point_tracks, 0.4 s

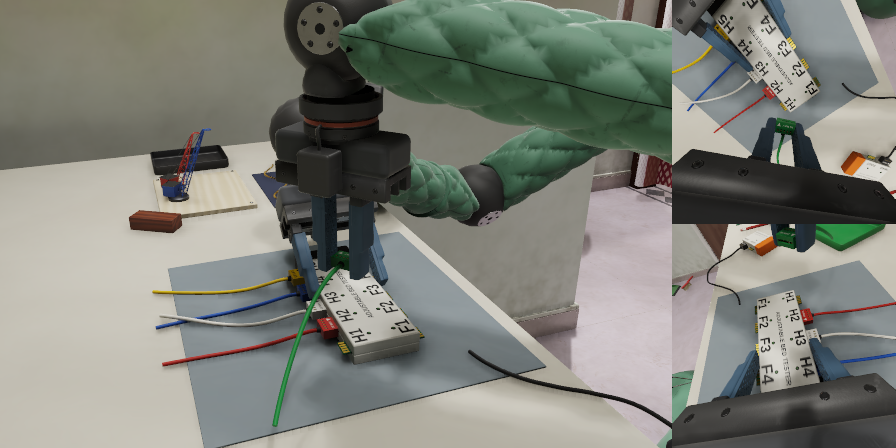R 12 63 707, 26 87 -42, -95 14 -29, 69. L 7 33 575, 2 92 39, 84 20 -50, 23. Camera 362, -2 -92 -39
0: (319.9, 189.3, 0.758)
1: (382.4, 272.6, 0.720)
2: (307.9, 285.6, 0.694)
10: (340.4, 131.5, 0.528)
11: (362.6, 264.3, 0.564)
12: (322.6, 253.7, 0.586)

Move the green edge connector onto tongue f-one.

0: (319.7, 190.0, 0.758)
1: (378.5, 274.0, 0.719)
2: (312.4, 285.8, 0.696)
10: (392.2, 124.1, 0.543)
11: (400.4, 247.7, 0.591)
12: (380.1, 250.0, 0.588)
